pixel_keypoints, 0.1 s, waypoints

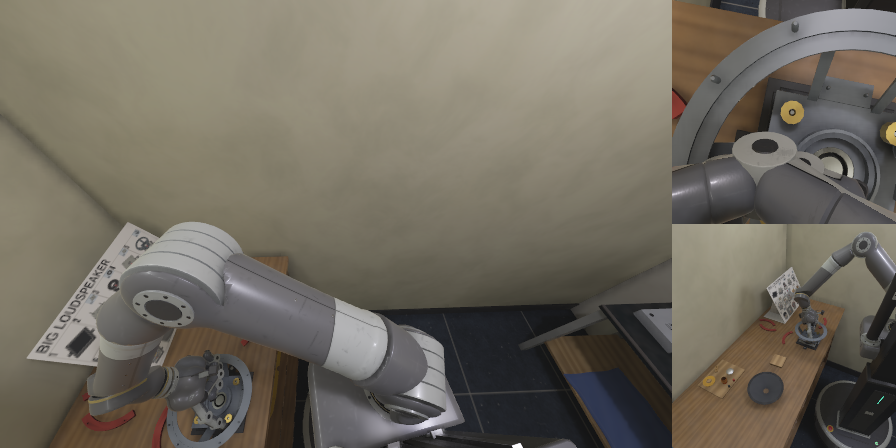R -322 458 663, 37 52 77, 19 77 -61, 44, tips 0 30 122, 30 -53 61, 0 97 174, -30 -55 58. Base. Camera 864, 0 -66 -75

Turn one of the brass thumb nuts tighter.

R355729507390715499389743517t500500502i500501499m500473508r500501499 B500500500
